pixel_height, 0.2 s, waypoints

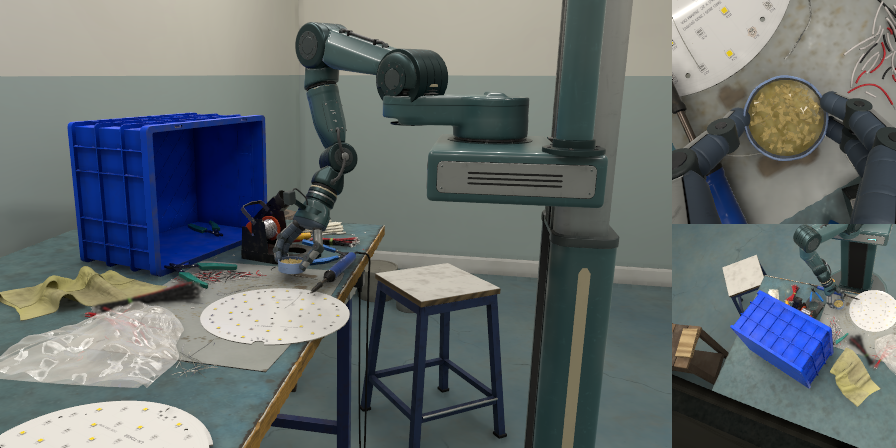R -84 357 1167, -39 82 -42, -74 -1 67, 46, tips 0 -30 122, 10 30 123, -10 31 123. Camera 397, 0 24 97, 100 0 0

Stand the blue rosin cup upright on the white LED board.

R292254052500499499486t500517496i500486497m500485497
